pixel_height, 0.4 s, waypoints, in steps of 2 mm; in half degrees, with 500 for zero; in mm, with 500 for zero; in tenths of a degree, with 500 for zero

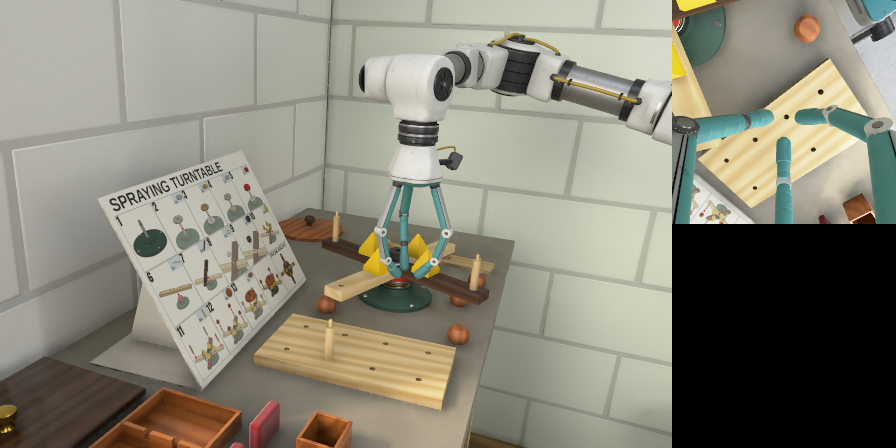R 130 329 813, 1 100 0, 5 0 -100, 24, tips 0 -19 200, 16 10 199, -16 9 199. Base. Camera 1270, 2 30 95, 100 -5 0

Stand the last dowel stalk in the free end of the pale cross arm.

R347295459500500501499t500500500i500500500m500499500 B500500500
